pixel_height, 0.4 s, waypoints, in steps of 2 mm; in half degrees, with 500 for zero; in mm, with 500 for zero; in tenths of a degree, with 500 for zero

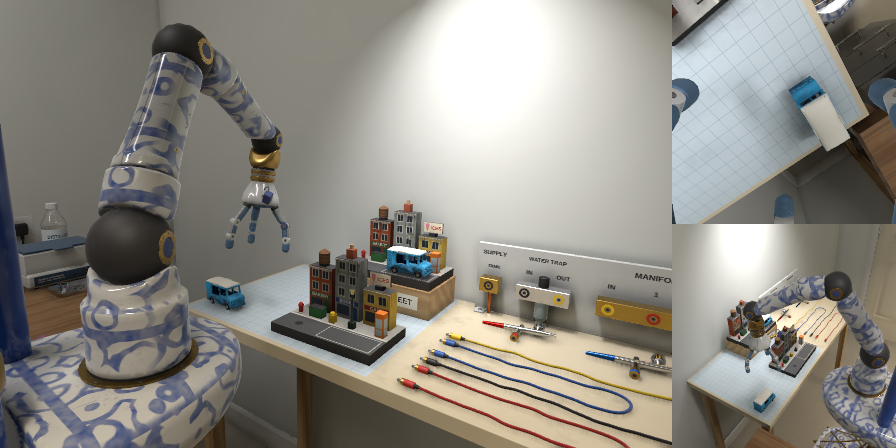R -193 242 994, -11 99 -12, -98 -8 19, 135, tips 0 -75 147, 65 38 147, -65 38 147. Base. Camera 1206, 0 19 98, 100 -1 0

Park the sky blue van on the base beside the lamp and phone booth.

R216274441500498500500t500499500i500500500m500500500 B500500500
